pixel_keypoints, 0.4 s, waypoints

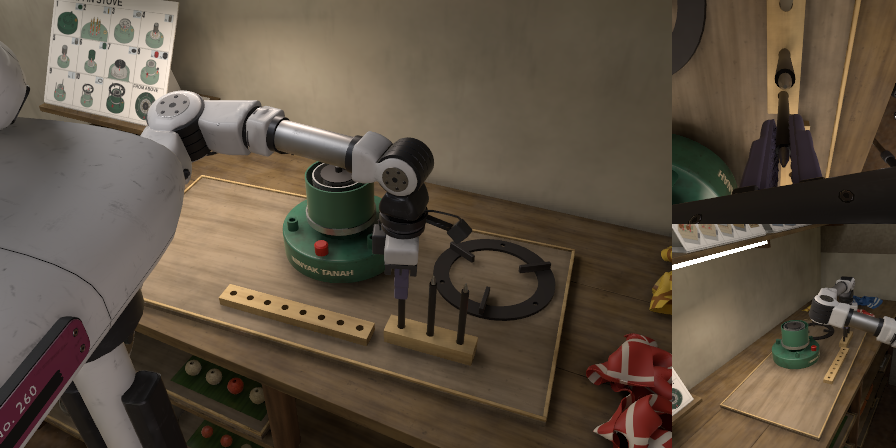R 105 101 945, 5 80 60, -14 60 -79, 11. Base. Camera 779, -5 -80 -60

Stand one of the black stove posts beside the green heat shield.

R568470477566558475566570483 B500500500
